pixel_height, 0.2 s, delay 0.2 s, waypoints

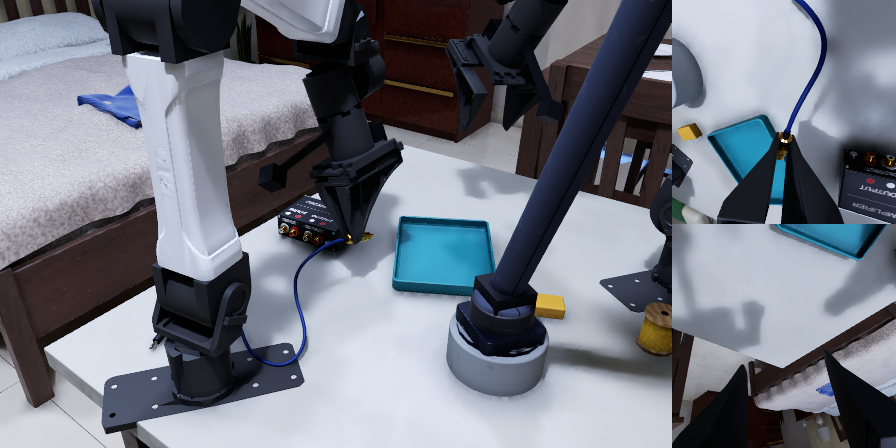R 219 302 823, -30 87 39, -91 -14 -40, 75. L 14 370 624, 32 93 -17, -62 34 70, 10. Camera 442, -1 50 87, 100 1 0

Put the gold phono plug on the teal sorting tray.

R516119137493515500500 L404225066530529509490
